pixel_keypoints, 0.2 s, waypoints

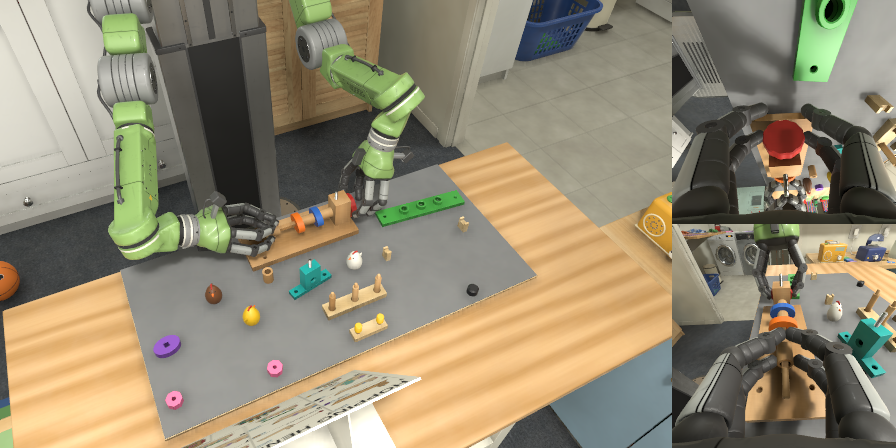R -137 5 1055, 84 -4 54, 41 69 -59, 0, tips 18 -4 146, 18 9 146, -18 18 146, -18 -16 146. L 46 -45 1131, -29 76 58, 40 65 -65, 36, tips 18 26 147, 18 -26 146, -18 -30 147, -18 30 147. Base. Camera 869, 2 -66 -75

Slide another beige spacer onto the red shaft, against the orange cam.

R386500508441491507444501507t500502499i500497499m500496499r500504499 L539398500527481498514454502t500500500i500500500m500540483r500460483 B500500500
